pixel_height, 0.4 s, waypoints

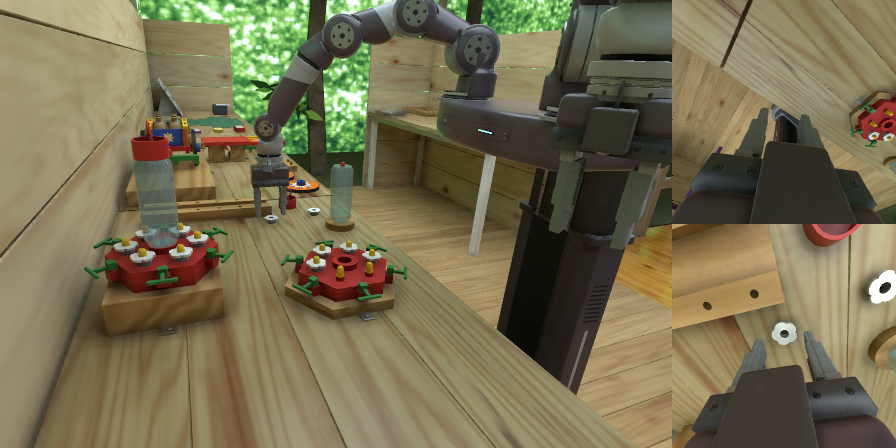R -163 367 1018, 0 100 1, 96 0 29, 56. L 258 138 370, 0 100 -1, -72 0 69, 44. Base. Camera 405, 1 37 93, 100 -4 0

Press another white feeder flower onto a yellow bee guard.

R270209038 L589225267 B500500500
